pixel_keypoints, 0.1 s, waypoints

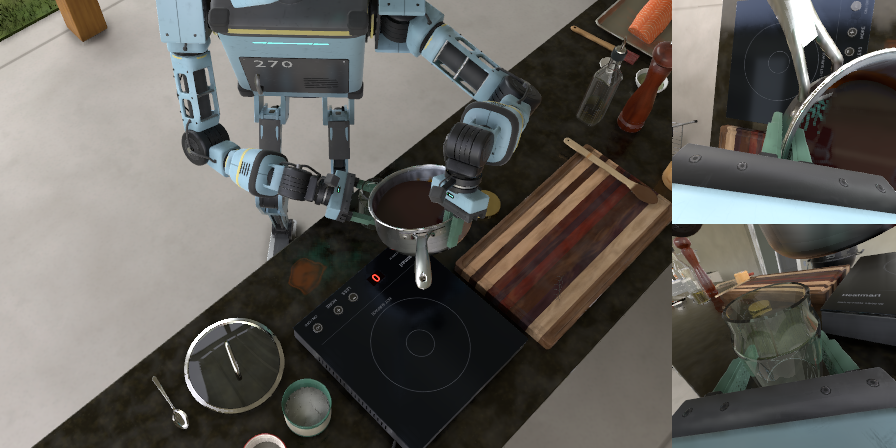R 104 -42 1633, 96 26 10, -17 84 -51, 77. L 227 30 1375, -9 85 52, -58 -47 66, 7. Camera 1421, 0 -52 -85

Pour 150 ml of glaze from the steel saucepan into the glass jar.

R494453500544449499539495502 L625439495608513496614520500
